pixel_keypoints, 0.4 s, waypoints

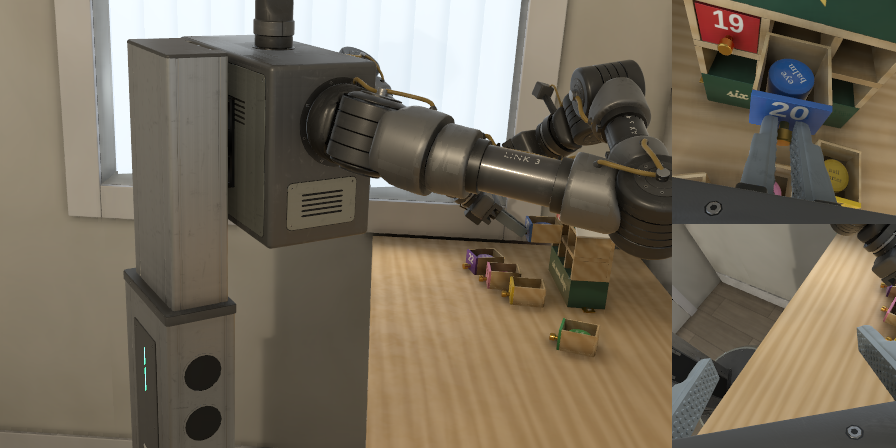R 277 -87 1418, -51 37 78, 79 -16 59, 110. L 386 10 1766, 80 57 15, -5 32 -95, 12. Base. Camera 693, 4 -95 -32

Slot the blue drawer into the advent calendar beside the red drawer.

R711375500 L663456500706510502705506496 B500500501
